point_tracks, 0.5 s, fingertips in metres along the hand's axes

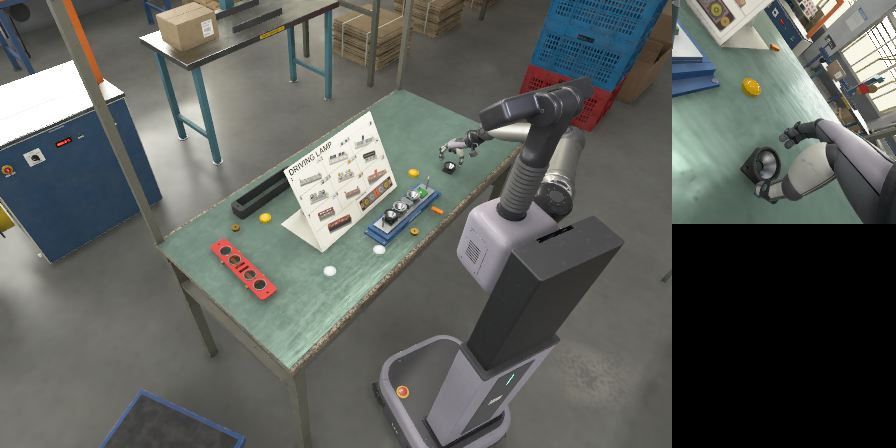R 440 -241 1683, -1 68 73, -80 -45 41, 59, tips 12 4 105, 20 75 105, 6 75 105, -8 33 55. Base. Camera 1915, 1 -68 -74
0: (456.5, 134.1, 1.595)
1: (459.2, 164.1, 1.667)
2: (440.6, 156.1, 1.699)
3 thumb: (0.012, 0.004, 0.105)
4 index: (0.020, 0.075, 0.105)
5 middle: (0.006, 0.075, 0.105)
6 ring: (-0.008, 0.033, 0.055)
base: (0.000, 0.000, 0.000)

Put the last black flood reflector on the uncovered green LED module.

0: (455.9, 138.3, 1.608)
1: (458.4, 167.9, 1.681)
2: (440.0, 159.7, 1.712)
